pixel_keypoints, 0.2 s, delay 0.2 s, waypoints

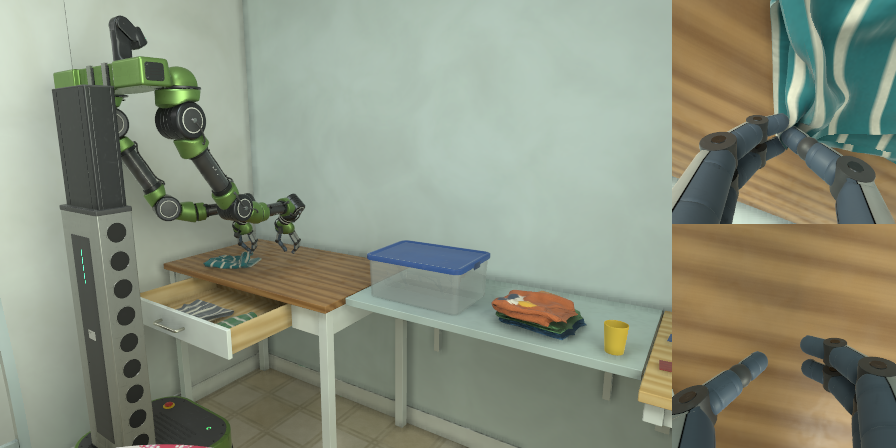R -210 112 2208, 15 88 45, 92 4 -39, 28, tips 0 -23 145, 12 22 147, -12 22 147. L -395 118 2257, 25 88 40, -93 11 35, 0, tips 0 7 146, 12 -4 147, -12 -5 147. Base. Camera 1400, -2 -98 -20

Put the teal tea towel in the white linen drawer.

R448501501449535499457536501t500500500i500501500m500501500 L403501494410535496414534497t500472483i500521488m500522488 B500500500
